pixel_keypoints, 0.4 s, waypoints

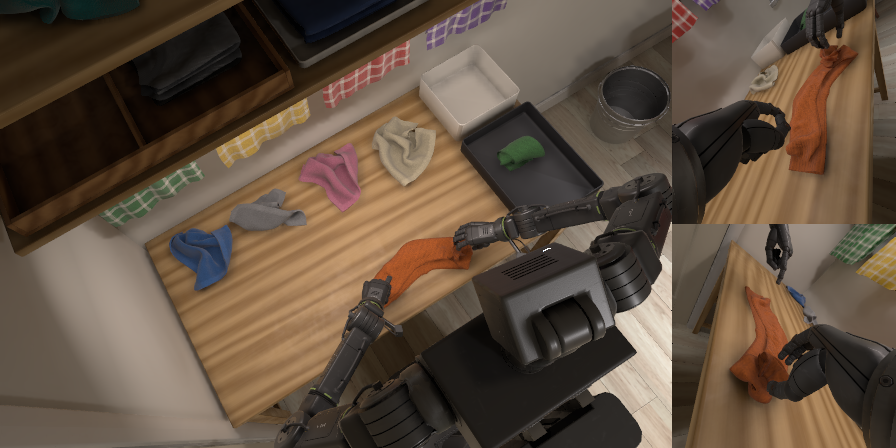R 364 65 1479, -15 36 92, -99 -7 -14, 33, tips 12 17 104, 18 62 105, 3 62 105, -11 63 102, -23 64 92. L 122 193 1418, 11 27 96, -23 94 -24, 0, tips 28 -66 80, 24 -92 102, 5 -33 54, -8 -31 50, -18 -31 46. Base. Camera 2288, -10 -36 -93

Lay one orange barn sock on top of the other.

R651520526637541524622538523t500503500i500498500m500499500r500496500l500496500 L543596500544612500545601500t500500501i500500500m500500500r500500500l500500501 B500499500
